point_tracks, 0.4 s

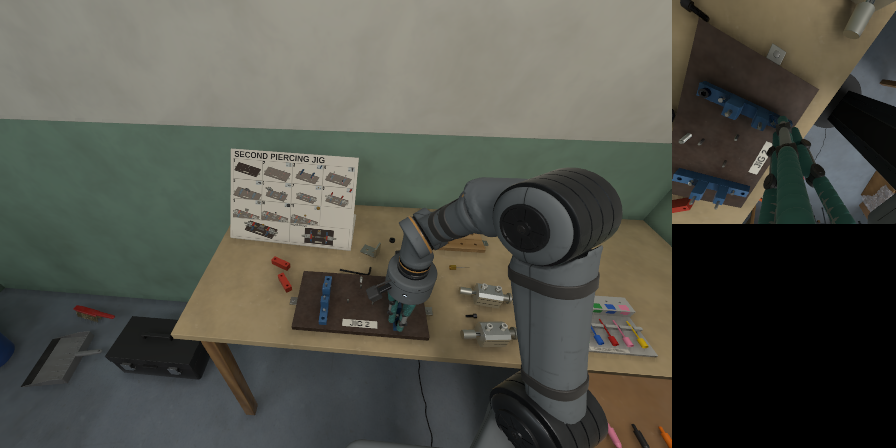R 156 241 733, -1 76 65, 92 27 -30, 17. Base. Camera 711, 0 -75 -66
0: (405.5, 290.1, 0.655)
1: (390.2, 316.6, 0.739)
2: (404.9, 322.1, 0.728)
base: (0.000, 0.000, 0.000)

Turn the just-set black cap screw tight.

0: (405.5, 290.1, 0.655)
1: (393.5, 318.8, 0.734)
2: (401.7, 319.9, 0.732)
